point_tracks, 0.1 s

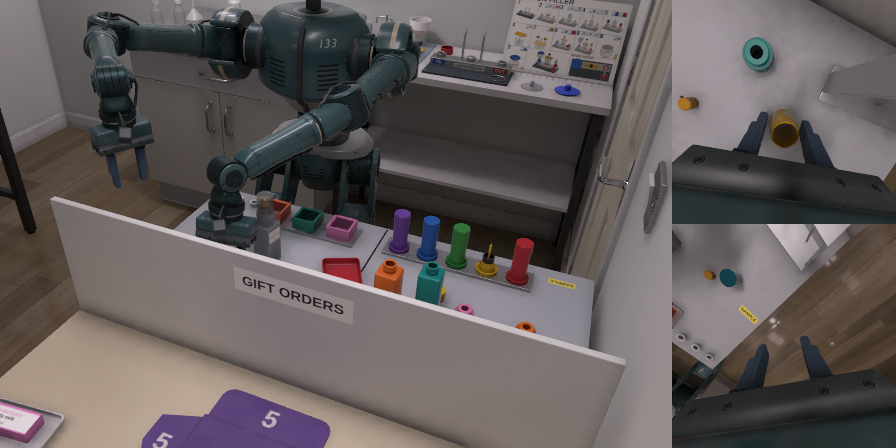R -430 -98 1249, -3 83 56, -79 32 -52, 45. L -220 98 1206, -7 93 37, -97 -14 17, 45. Base. Camera 795, 3 -83 -56
0: (118.8, 123.1, 1.182)
1: (143.6, 171.8, 1.265)
2: (113.5, 180.6, 1.232)
10: (225.7, 216.5, 1.161)
11: (210.5, 269.3, 1.211)
12: (240.8, 274.4, 1.200)
base: (0.000, 0.000, 0.000)

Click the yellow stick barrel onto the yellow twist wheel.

10: (226.0, 216.7, 1.160)
11: (216.4, 270.5, 1.208)
12: (235.4, 273.6, 1.202)
